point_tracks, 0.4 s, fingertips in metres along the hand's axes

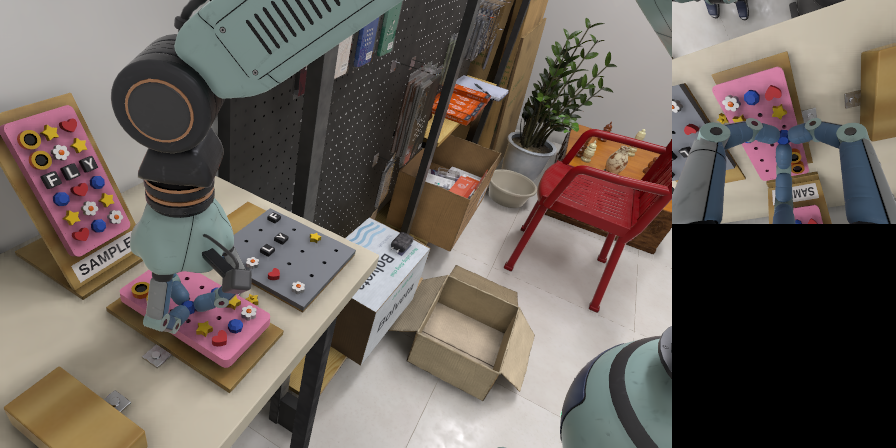R -164 95 519, -14 79 60, -96 4 -28, 12, tips 0 -14 131, 12 7 132, -12 7 132. Base. Camera 464, 15 -79 -60
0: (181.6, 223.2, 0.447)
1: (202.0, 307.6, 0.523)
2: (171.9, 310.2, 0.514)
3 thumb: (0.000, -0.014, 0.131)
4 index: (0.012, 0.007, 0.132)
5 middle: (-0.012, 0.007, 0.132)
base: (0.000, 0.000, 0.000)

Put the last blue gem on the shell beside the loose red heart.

0: (181.5, 233.6, 0.455)
1: (196.2, 315.7, 0.529)
2: (177.5, 317.6, 0.523)
3 thumb: (0.000, -0.008, 0.127)
4 index: (0.003, 0.002, 0.126)
5 middle: (-0.003, 0.002, 0.126)
